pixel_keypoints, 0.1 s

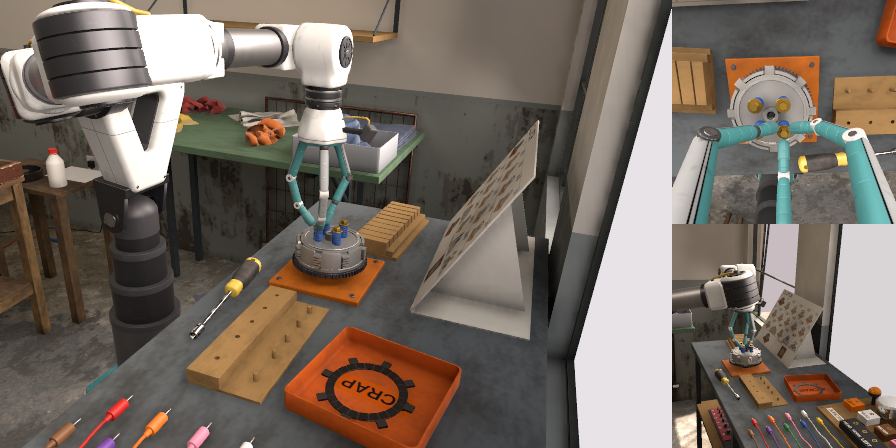R -30 -5 934, -5 92 40, -79 21 -57, 16, tips 0 -15 200, 12 7 199, -13 7 200. Base. Camera 482, 4 -92 -40

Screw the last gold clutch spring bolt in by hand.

R485400501488493502476500501t500500500i500500500m500501500 B500500500
